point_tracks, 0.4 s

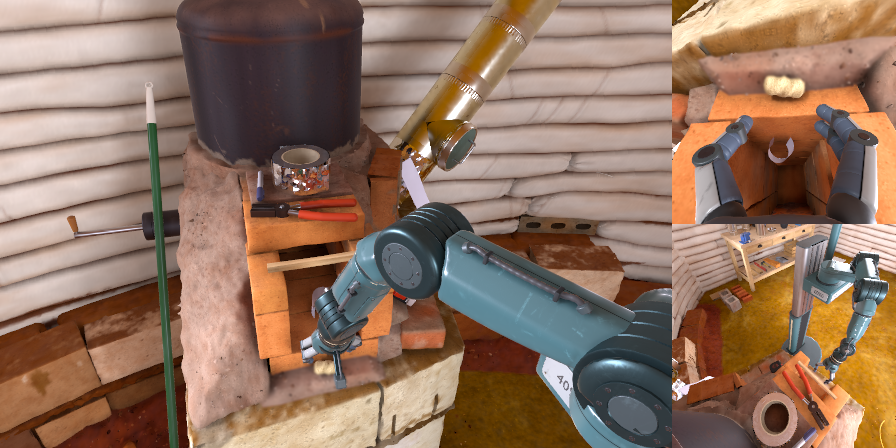R -13 247 912, -9 49 87, -98 12 -17, 64, tips 0 -40 122, 10 39 123, -10 39 123. Camera 795, 0 -84 -54
0: (333.9, 332.0, 0.808)
1: (349.5, 346.5, 0.919)
2: (306.9, 353.6, 0.905)
3: (0.000, -0.040, 0.122)
4: (0.010, 0.039, 0.123)
5: (-0.010, 0.039, 0.123)

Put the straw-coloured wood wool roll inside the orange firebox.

0: (331.2, 347.6, 0.835)
1: (349.6, 360.1, 0.946)
2: (304.8, 366.0, 0.934)
3: (0.000, -0.043, 0.122)
4: (0.010, 0.043, 0.123)
5: (-0.010, 0.042, 0.123)
